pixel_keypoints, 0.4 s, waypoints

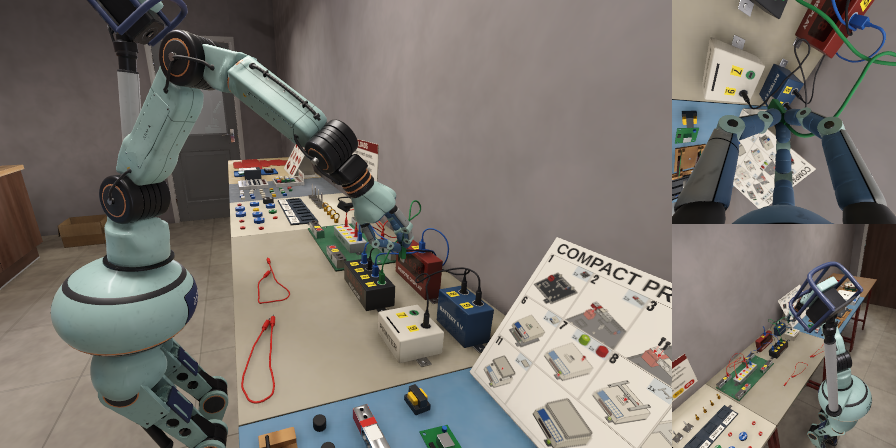R 138 38 737, 58 71 39, 77 -64 2, 5, tips 0 -13 146, 9 4 146, -9 4 146. Base. Camera 499, -1 -94 -33

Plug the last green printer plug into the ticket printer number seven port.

R545508512571572509578563510t500504498i492498496m507497496 B500500500
